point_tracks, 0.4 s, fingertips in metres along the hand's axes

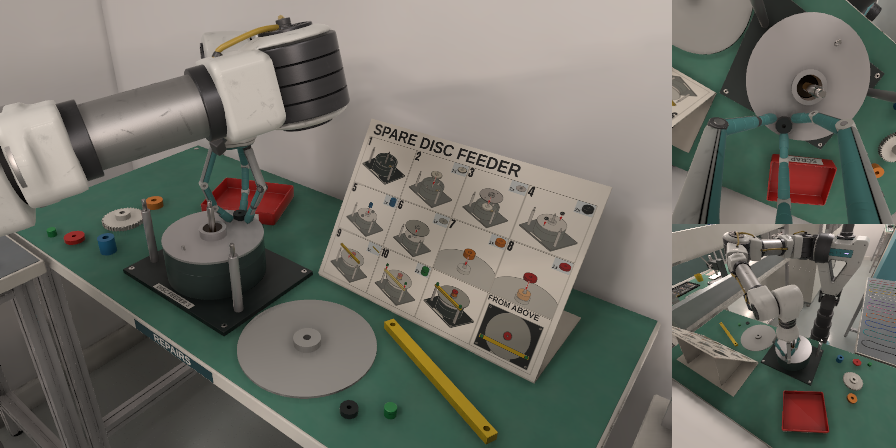R -179 -18 1063, 0 86 51, -80 -31 52, 26, tips 0 -20 199, 17 10 199, -17 10 199. Base. Camera 627, 0 -86 -51
0: (233.5, 153.6, 1.002)
1: (247.9, 216.9, 1.051)
2: (230.2, 209.5, 1.075)
3 thumb: (0.000, -0.020, 0.199)
4 index: (0.017, 0.010, 0.199)
5 middle: (-0.017, 0.010, 0.199)
base: (0.000, 0.000, 0.000)

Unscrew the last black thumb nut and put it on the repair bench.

0: (234.1, 153.7, 1.002)
1: (244.6, 216.9, 1.051)
2: (234.5, 209.5, 1.075)
3 thumb: (0.000, -0.014, 0.198)
4 index: (0.009, 0.006, 0.197)
5 middle: (-0.009, 0.006, 0.197)
